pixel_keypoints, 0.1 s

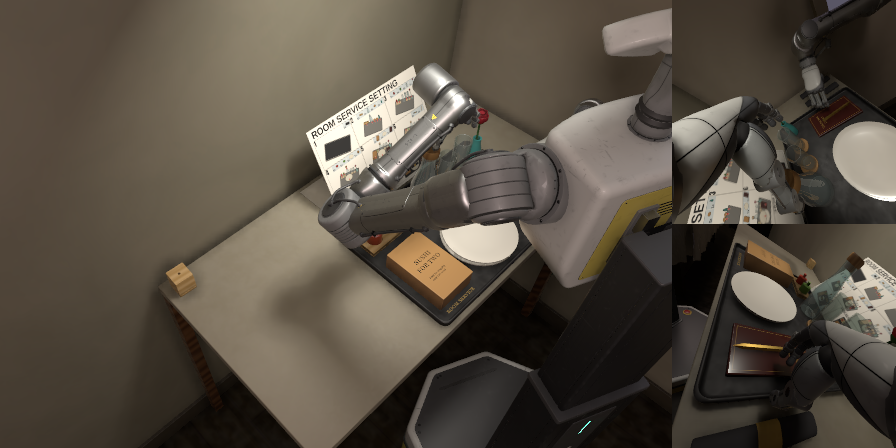R 584 -131 1673, 1 65 76, -97 21 -16, 53, tips 13 17 134, 25 90 135, 7 83 135, -12 84 132. L 300 -222 1447, 0 63 78, -70 55 -45, 104, tips 8 17 129, 25 -119 131, 7 -119 131, -11 -120 127. Base. Camera 1282, 0 -63 -78

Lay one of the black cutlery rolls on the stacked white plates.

R711383502711429499689432503t500502500i500495500m500498500r500497500 L626310500t500500500i500499500r500500501 B500500500
